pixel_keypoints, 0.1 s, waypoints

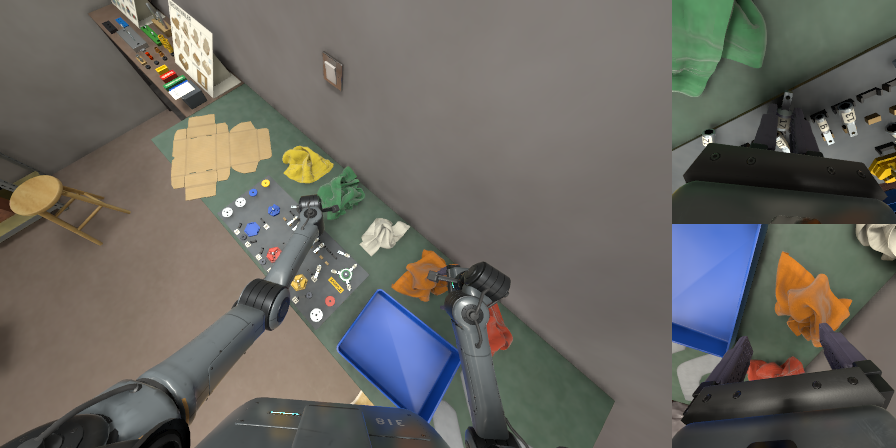R 339 205 698, 0 36 93, 7 -93 36, 94. L -86 13 953, 0 37 93, 10 93 -36, 21. Base. Camera 928, 0 -36 -93

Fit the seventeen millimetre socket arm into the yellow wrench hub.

R627591501609626501605569500 L475483478478504484479498476 B500500500
